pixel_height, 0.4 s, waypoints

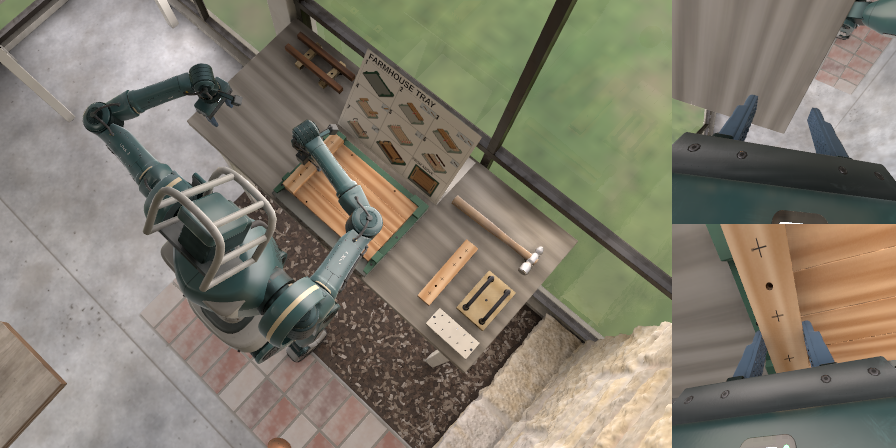R -173 1671 681, 0 100 0, 73 0 -68, 44. L -442 1573 806, 0 100 0, -56 0 -83, 64. Base. Camera 1744, -6 96 28, 100 6 0

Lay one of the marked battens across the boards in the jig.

R313163048500499501490 L221112171 B499500500
